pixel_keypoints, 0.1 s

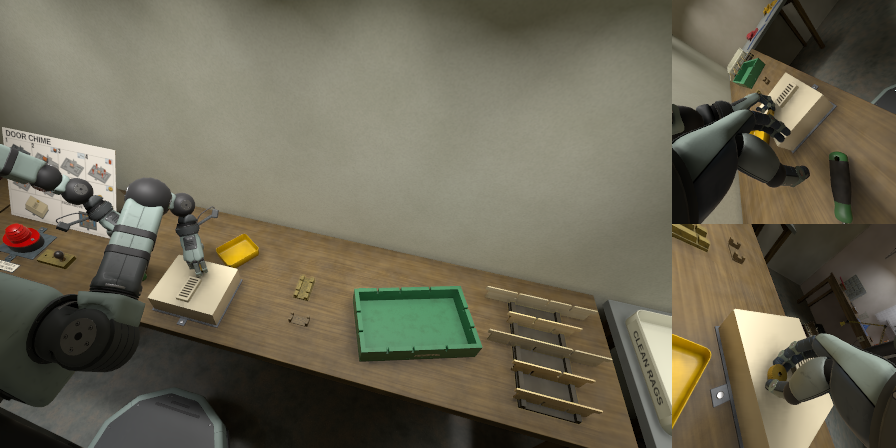R -411 132 1082, -5 69 72, 31 70 -65, 18, tips 12 24 104, 20 54 105, 4 56 105, -8 34 50. L -608 68 1034, -7 70 71, -96 -24 14, 47, tips 13 -9 104, 20 -69 105, 5 -69 105, -8 -34 55. Base. Camera 972, 5 -69 -72

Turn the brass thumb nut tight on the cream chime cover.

R357524500367558495366566504t504529487i497487495m500486494r500500498 L279490500283528500305538499t500500500i500500500m500500500r500500500 B500500500
